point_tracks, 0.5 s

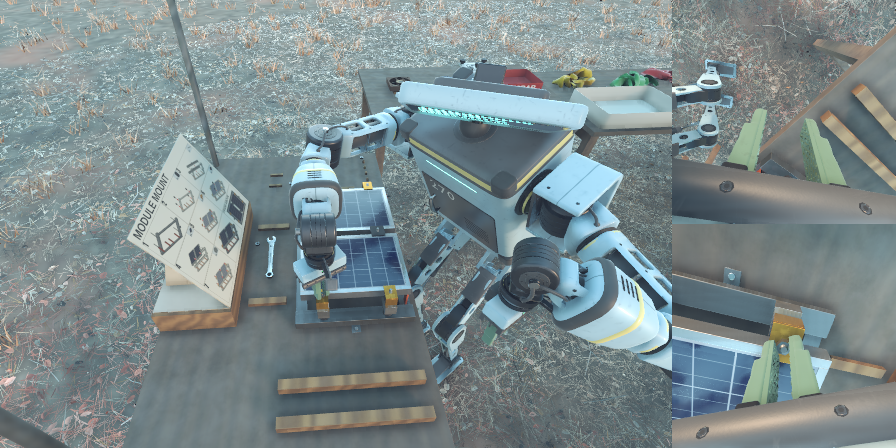R -35 165 867, 1 73 68, -86 36 -37, 12. L 322 219 720, -1 73 68, -82 38 -42, 34. Base. Camera 1643, 0 -73 -69
0: (318.9, 258.2, 0.785)
1: (326.4, 288.1, 0.873)
2: (315.0, 293.7, 0.861)
10: (515.2, 296.5, 0.639)
11: (485.7, 338.4, 0.709)
12: (502.6, 324.8, 0.732)
base: (0.000, 0.000, 0.000)

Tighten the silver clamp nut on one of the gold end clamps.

0: (318.8, 258.5, 0.785)
1: (324.0, 293.0, 0.863)
2: (317.2, 289.3, 0.871)
10: (515.1, 296.4, 0.639)
11: (485.7, 338.4, 0.709)
12: (502.6, 324.7, 0.732)
